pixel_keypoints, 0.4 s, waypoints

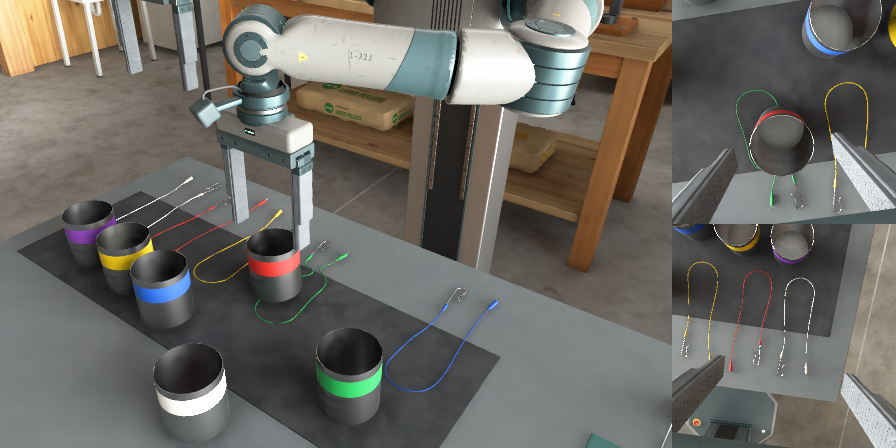R -286 -246 944, 0 84 54, -81 -32 50, 128. L -94 2 818, -1 84 54, -80 -33 50, 104. Camera 555, 0 -84 -54

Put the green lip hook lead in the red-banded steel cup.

R313159500356288500297262500 L429399508
